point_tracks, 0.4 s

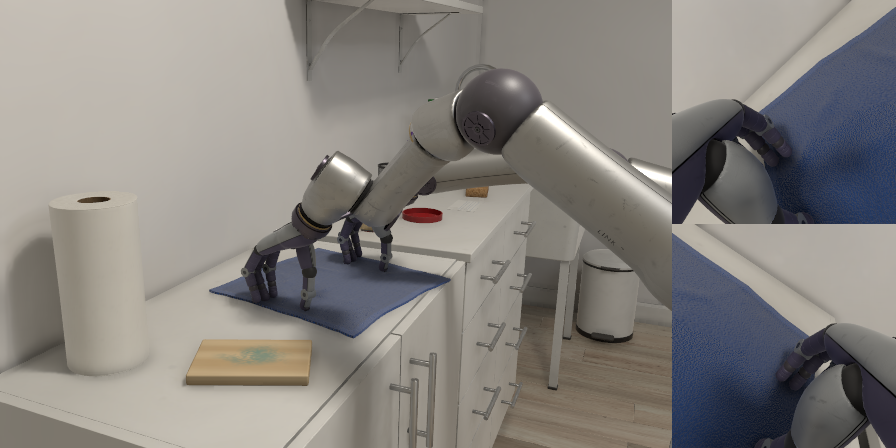R 60 72 1299, -1 96 27, -80 -17 58, 63, tips 16 11 137, 26 90 138, 5 91 137, -15 91 134. L -84 123 1106, -2 96 27, 81 17 -57, 61, tips 17 -13 137, 26 -90 138, 6 -90 138, -15 -92 134. Camera 422, 0 -97 -26
0: (366.5, 200.5, 1.267)
1: (382.3, 263.3, 1.275)
2: (348.1, 254.9, 1.323)
3: (0.016, 0.011, 0.137)
4: (0.026, 0.090, 0.138)
5: (0.005, 0.091, 0.137)
6: (-0.015, 0.091, 0.134)
10: (285.4, 227.7, 1.074)
11: (304.3, 301.3, 1.083)
12: (267.8, 290.0, 1.129)
13: (0.017, -0.013, 0.137)
14: (0.026, -0.090, 0.138)
15: (0.006, -0.090, 0.138)
16: (-0.015, -0.092, 0.134)

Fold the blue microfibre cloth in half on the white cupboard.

0: (366.0, 203.4, 1.268)
1: (377.3, 264.9, 1.283)
2: (352.0, 258.6, 1.318)
3: (0.016, 0.016, 0.137)
4: (0.026, 0.082, 0.138)
5: (0.005, 0.084, 0.137)
6: (-0.015, 0.083, 0.134)
10: (285.5, 231.3, 1.076)
11: (299.3, 303.1, 1.091)
12: (272.4, 294.9, 1.125)
13: (0.016, -0.018, 0.136)
14: (0.026, -0.083, 0.138)
15: (0.005, -0.083, 0.137)
16: (-0.015, -0.083, 0.134)
